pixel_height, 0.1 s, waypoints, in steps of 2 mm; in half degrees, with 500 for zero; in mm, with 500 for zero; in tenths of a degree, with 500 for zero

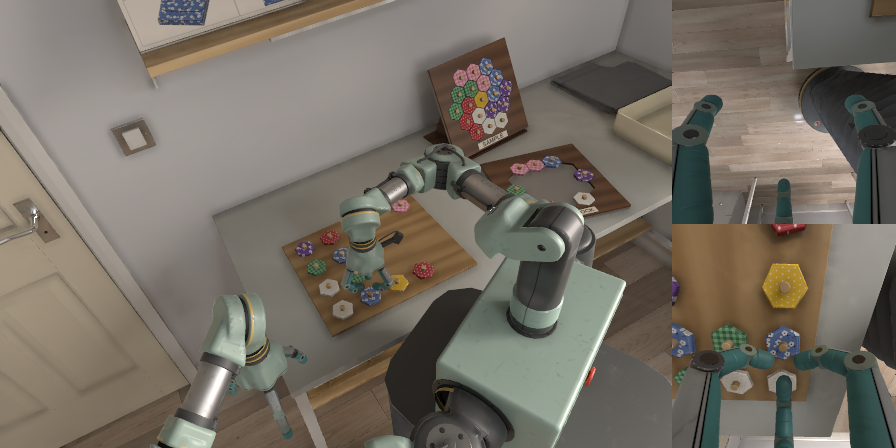R -45 920 716, 0 100 0, -4 0 -100, 24, tips 0 -20 133, 17 10 132, -17 10 132. L -229 823 409, 0 100 0, 62 0 79, 142, tips 0 82 147, 71 -41 147, -71 -41 147. Base. Camera 1781, -10 70 71, 99 14 0

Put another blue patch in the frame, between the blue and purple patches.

R368283430500500500499t500501499i500500500m500500500 L273391479500500500500 B500500500
